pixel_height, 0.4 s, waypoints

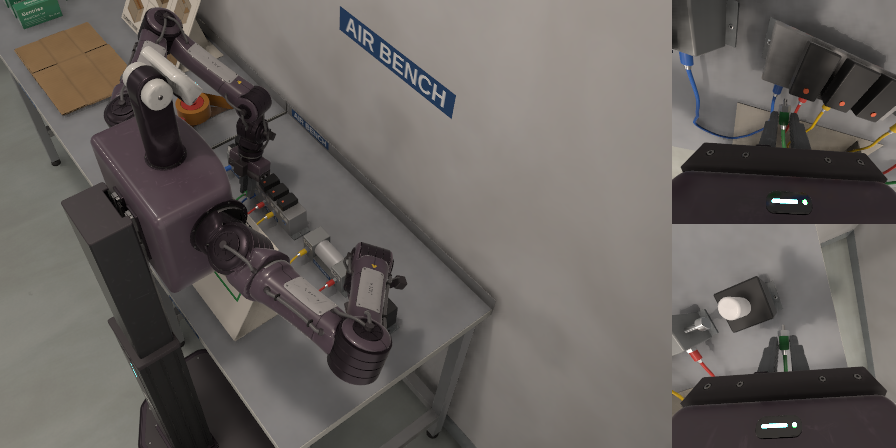R 86 1413 828, 12 99 5, 37 0 -93, 16. L -237 1416 1255, -14 97 -17, 79 1 -62, 16. Base. Camera 1513, 1 78 63, 100 -1 0

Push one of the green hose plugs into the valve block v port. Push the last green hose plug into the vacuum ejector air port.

R362319095506484489484 L260205093511516490484 B500500500
